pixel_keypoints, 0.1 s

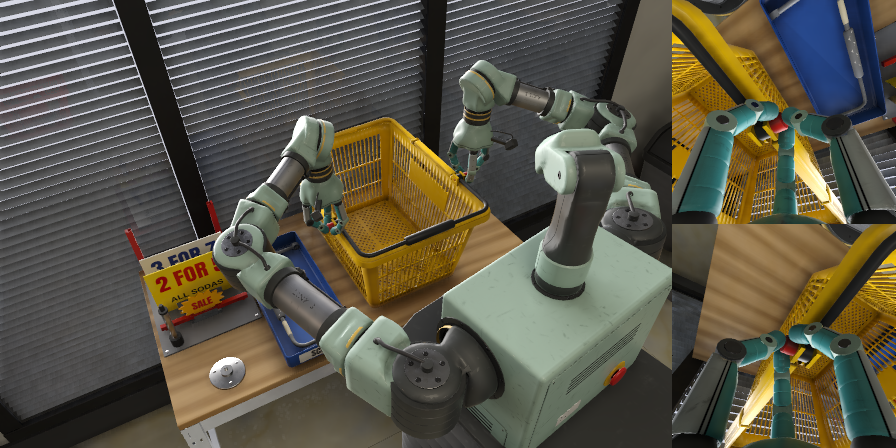R 319 -122 1285, 3 76 65, -92 28 -28, 11, tips 0 -7 146, 15 6 146, -16 6 146. L -17 6 1187, 12 72 68, -89 38 -24, 10, tips 0 6 146, 14 -7 146, -16 -6 146. Base. Camera 1054, -8 -74 -67

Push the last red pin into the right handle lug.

R639356499639417500625423498t500497500i502501500m498501500 L481441496481507495496498497t500503500i502499500m498499500 B500500500
